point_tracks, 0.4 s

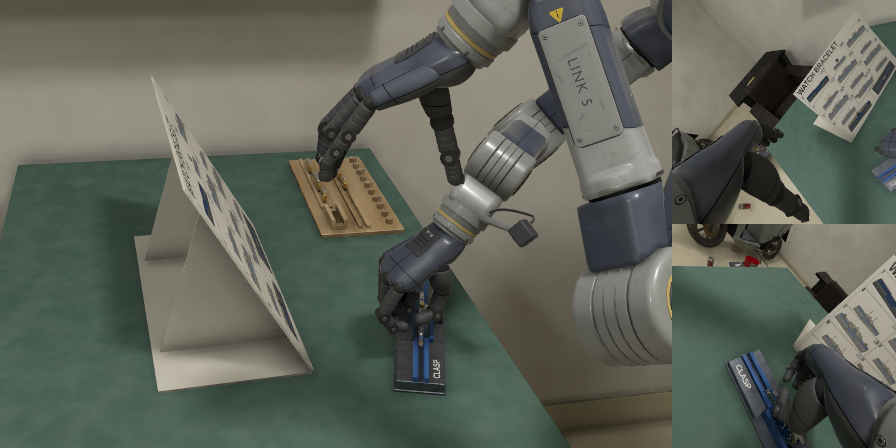R 95 136 1177, -5 88 46, -91 15 -39, 1, tips 17 35 104, 18 61 108, 6 43 74, -10 40 66, -21 39 60. L 55 -54 876, -4 90 44, 99 10 -13, 96, tips 15 12 123, 21 -106 124, 4 -106 125, -13 -107 122, -28 -104 102. Base. Camera 676, 3 -90 -44
0: (418.1, 247.1, 1.122)
1: (416.8, 327.3, 1.182)
2: (402.1, 330.6, 1.173)
3: (0.017, 0.035, 0.104)
4: (0.018, 0.061, 0.108)
5: (0.006, 0.043, 0.074)
6: (-0.010, 0.040, 0.066)
7: (-0.021, 0.039, 0.060)
10: (401.0, 42.3, 0.823)
11: (453.6, 172.3, 0.868)
12: (332.4, 160.5, 0.883)
13: (0.015, 0.012, 0.123)
14: (0.021, -0.106, 0.124)
15: (0.004, -0.106, 0.125)
16: (-0.013, -0.107, 0.122)
17: (-0.028, -0.104, 0.102)
base: (0.000, 0.000, 0.000)

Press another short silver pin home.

0: (417.5, 253.9, 1.126)
1: (417.3, 333.1, 1.187)
2: (401.0, 336.9, 1.178)
3: (0.018, 0.033, 0.106)
4: (0.018, 0.060, 0.108)
7: (-0.022, 0.040, 0.059)
10: (399.8, 43.0, 0.823)
11: (452.5, 173.0, 0.868)
12: (331.3, 161.3, 0.883)
